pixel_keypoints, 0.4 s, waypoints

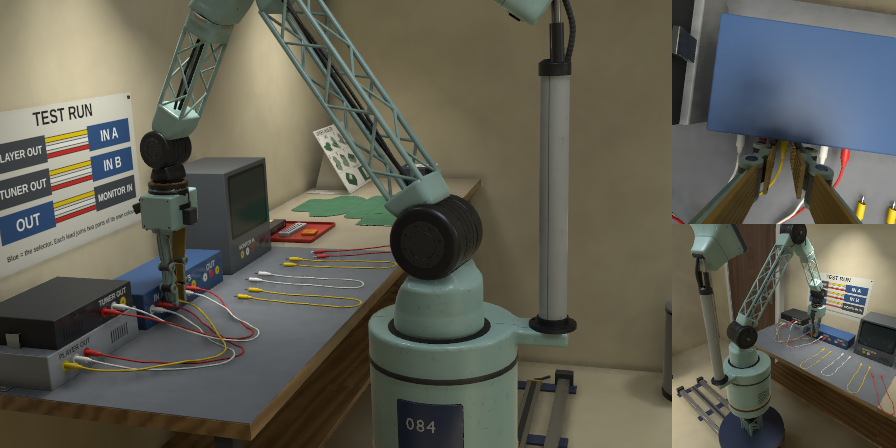R -372 160 1939, 1 97 24, 33 -23 92, 22. Base. Camera 1434, -5 -97 -23

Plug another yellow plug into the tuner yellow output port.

R347501503345580502356570505 B500500500
